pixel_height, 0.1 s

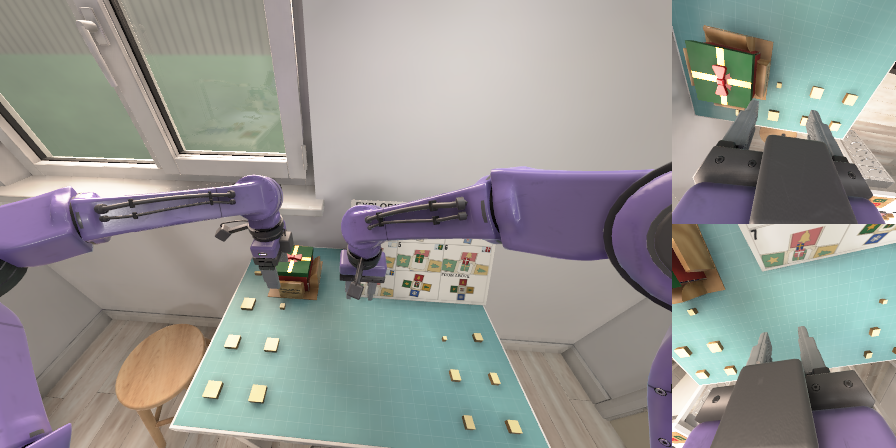R 57 473 312, 0 100 0, 100 0 -7, 40. L -141 433 348, 0 100 0, -6 0 -100, 70. Base. Camera 626, 0 64 77, 100 0 0

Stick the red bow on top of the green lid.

done
